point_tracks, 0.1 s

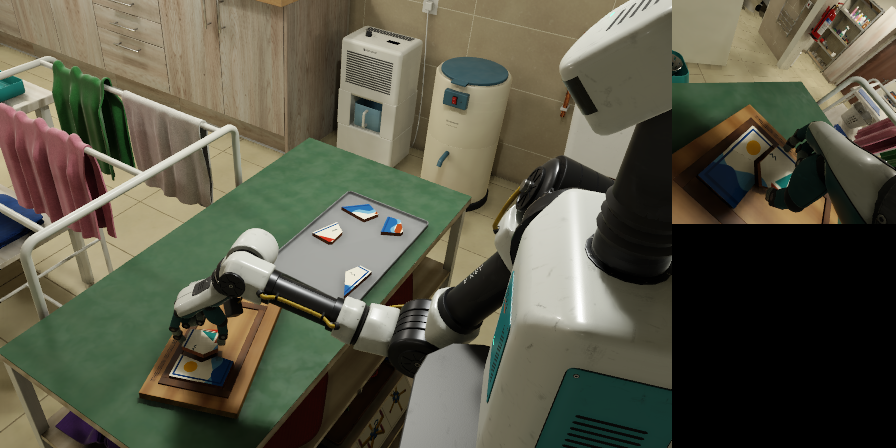R -250 211 1132, -4 80 60, -100 -5 0, 38, tips 15 10 124, 15 81 125, 7 45 63, -10 43 55, -22 42 50. Base. Camera 909, 4 -80 -60
0: (192.6, 289.7, 1.060)
1: (215.1, 338.2, 1.132)
2: (183.6, 336.8, 1.132)
3: (0.015, 0.010, 0.124)
4: (0.015, 0.081, 0.125)
5: (0.007, 0.045, 0.063)
6: (-0.010, 0.043, 0.055)
7: (-0.022, 0.042, 0.050)
base: (0.000, 0.000, 0.000)

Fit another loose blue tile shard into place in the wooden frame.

0: (191.3, 291.1, 1.058)
1: (209.6, 339.4, 1.131)
2: (186.4, 338.3, 1.131)
3: (0.015, 0.018, 0.124)
4: (0.016, 0.072, 0.125)
6: (-0.011, 0.044, 0.055)
